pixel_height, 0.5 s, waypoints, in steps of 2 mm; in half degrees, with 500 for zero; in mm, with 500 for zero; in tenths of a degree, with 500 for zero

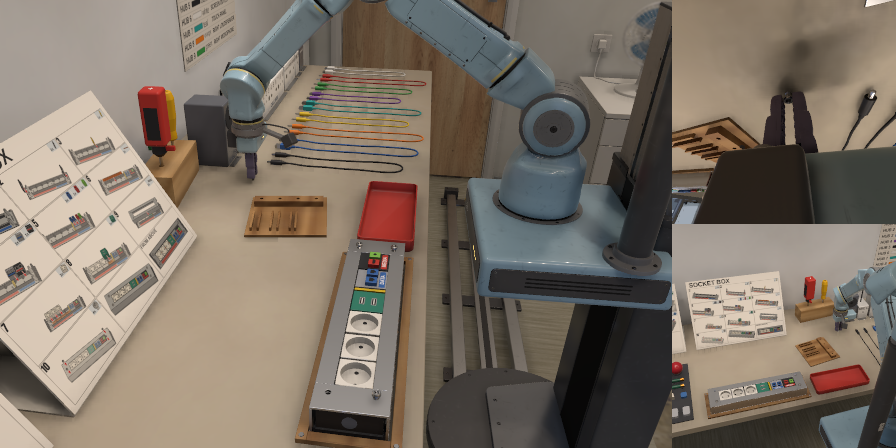R -176 532 1152, 0 100 0, 12 0 99, 9. Base. Camera 1405, 0 50 87, 100 -1 0

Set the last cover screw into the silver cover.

R249164452500507500491 B500500500
